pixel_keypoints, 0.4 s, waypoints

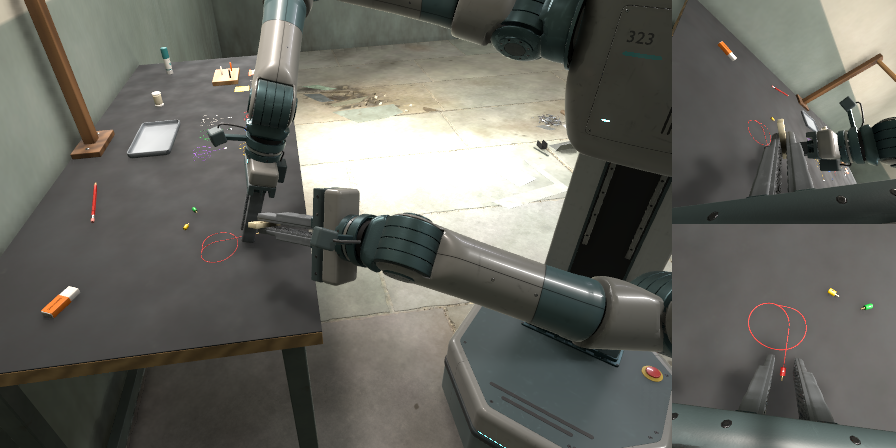R -172 12 880, -26 81 53, -21 -58 79, 28. L -108 -1 712, -76 -12 64, 3 -99 -15, 8. Camera 544, -4 -80 -60

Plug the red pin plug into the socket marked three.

R422429500413517505411499496 L487512500432489501431507499
